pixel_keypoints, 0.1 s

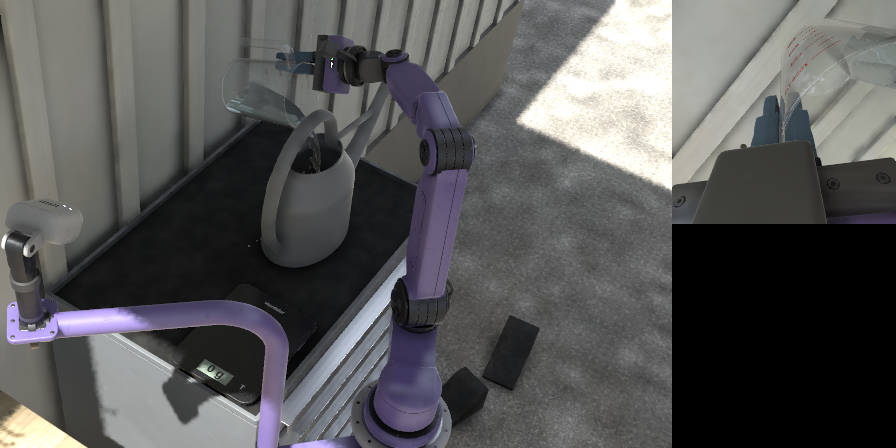R -90 -288 1688, -88 -12 45, -10 99 7, 8. Camera 1312, 11 -71 -69

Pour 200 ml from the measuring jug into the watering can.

R509264499449249499448265499
